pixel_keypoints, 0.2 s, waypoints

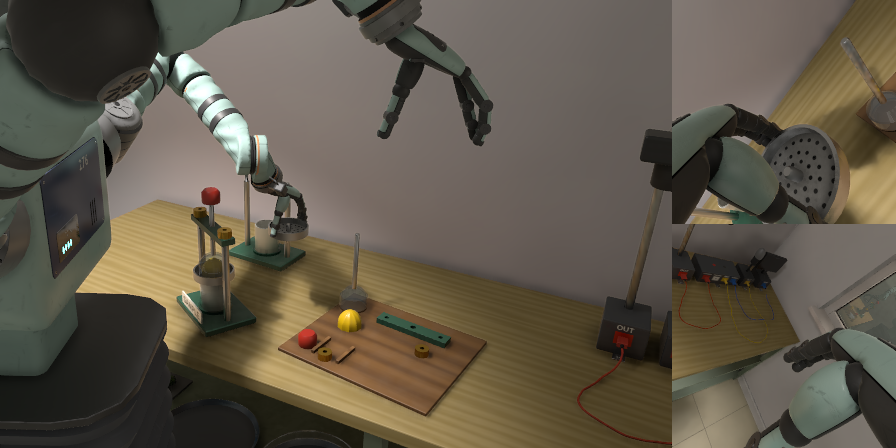R 102 -100 671, -4 92 39, 100 3 3, 81, tips 13 -10 103, 18 89 104, 3 90 105. L -102 4 1333, -4 92 39, -60 29 -75, 81, tips 13 8 104, 18 -87 105, 3 -86 105. Base. Camera 723, 4 -92 -39

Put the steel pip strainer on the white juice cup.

R606187499547358499639363499 L432367571421451573443436566t500479503i499513503m501510500 B500500500
